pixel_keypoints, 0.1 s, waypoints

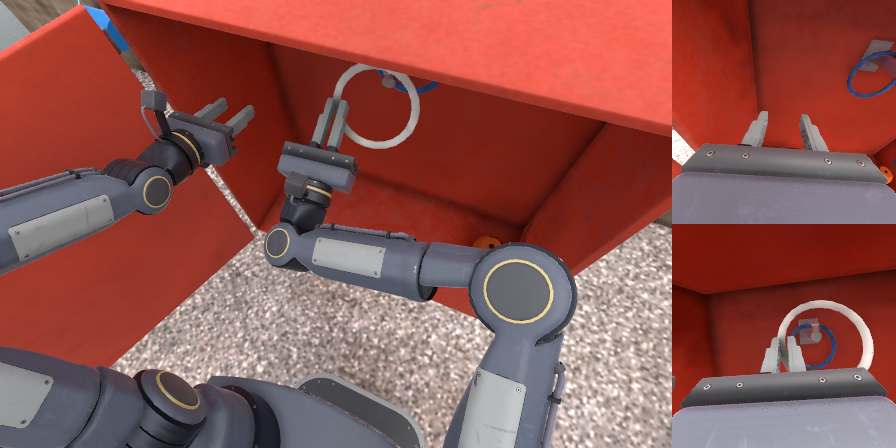R 1 -178 577, 29 -95 7, 93 26 -24, 10. L -176 -198 647, 42 -66 63, 91 31 -28, 46. Camera 1604, -11 -44 -89

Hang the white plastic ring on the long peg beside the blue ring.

R483425525497313512512318514 L352382501414335501382322501
